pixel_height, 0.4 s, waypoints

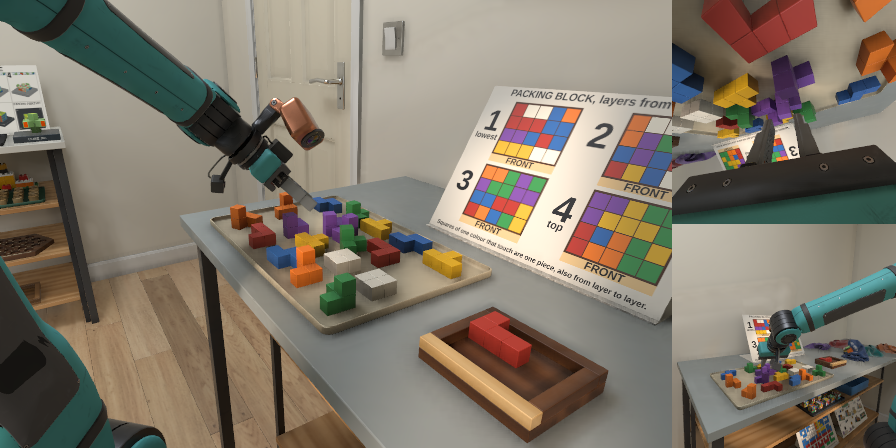R -54 244 770, 67 71 20, -28 0 96, 28. Camera 321, 0 35 94, 100 0 0

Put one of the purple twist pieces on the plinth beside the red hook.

R325216041
